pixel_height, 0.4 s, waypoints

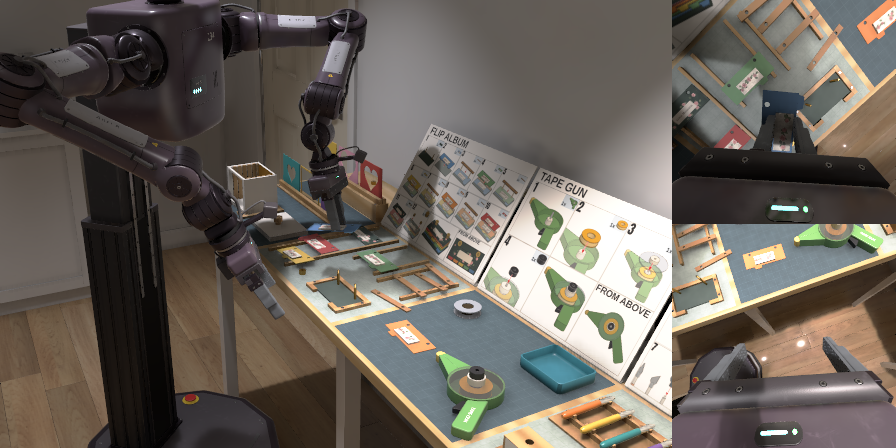R -114 625 1197, 49 86 10, 21 0 -98, 110. L 6 643 1588, 22 97 -13, -36 -5 -93, 25. Camera 771, 0 38 93, 100 0 0

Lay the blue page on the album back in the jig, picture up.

R271295145500500500500 L334245108508550504497
